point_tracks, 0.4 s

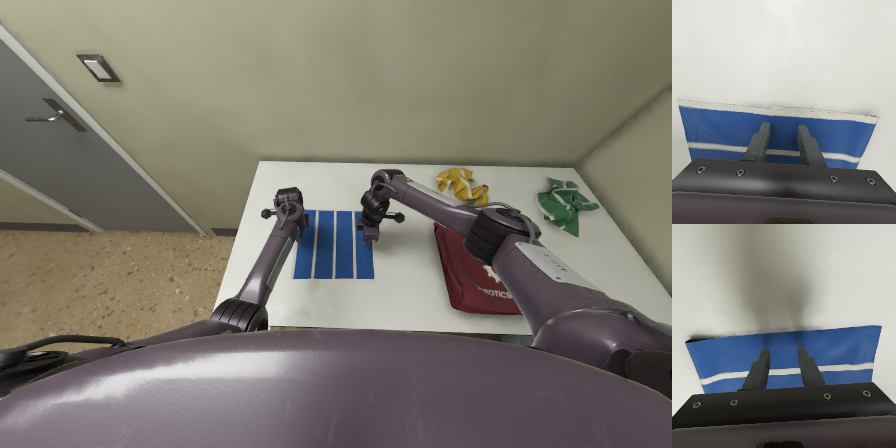R 115 51 827, 1 54 84, -1 84 -54, 36. L -136 39 834, 0 53 85, 1 -85 53, 36. Base. Head 0 57. Camera 1566, 0 -54 -84
0: (370.2, 218.7, 0.726)
1: (365.7, 230.3, 0.842)
2: (366.6, 243.5, 0.812)
10: (293.4, 215.3, 0.732)
11: (299.3, 227.0, 0.849)
12: (297.8, 240.0, 0.819)
base: (0.000, 0.000, 0.000)
head: (0.001, 1.001)

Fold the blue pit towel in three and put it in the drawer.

0: (370.1, 221.6, 0.739)
1: (365.4, 232.4, 0.856)
2: (366.2, 245.5, 0.826)
10: (293.6, 219.1, 0.745)
11: (299.4, 230.2, 0.862)
12: (297.9, 243.2, 0.832)
